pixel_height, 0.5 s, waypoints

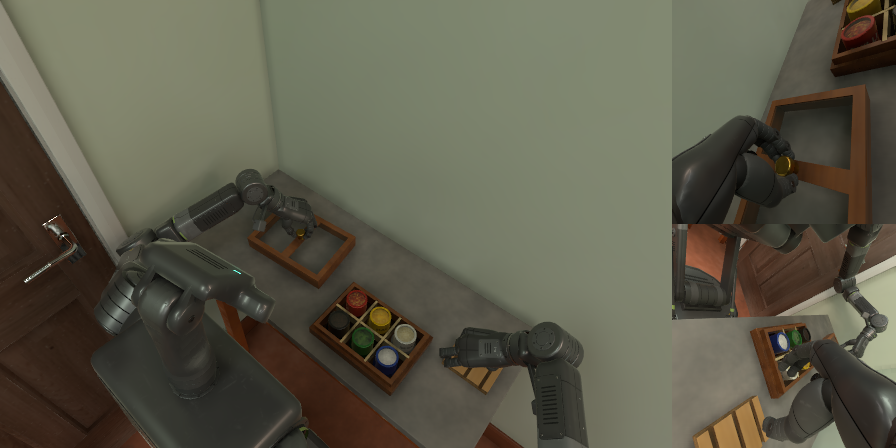R 286 935 408, 3 95 30, -99 0 11, 61, tips 15 8 124, 24 85 126, 6 85 125, -10 40 66, -21 39 60. L -91 1006 813, 3 100 8, -100 3 -6, 14, tips 16 -31 124, 24 -61 125, 6 -60 125, -10 -40 62, -21 -39 56. Camera 1072, 1 76 64, 100 -1 0

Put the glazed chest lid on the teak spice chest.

R466361137500500500501t500500500i500500500m500500500r500501500l500500500 L312234134500501500486t501481493i498511496m500510496r500500496l500499496
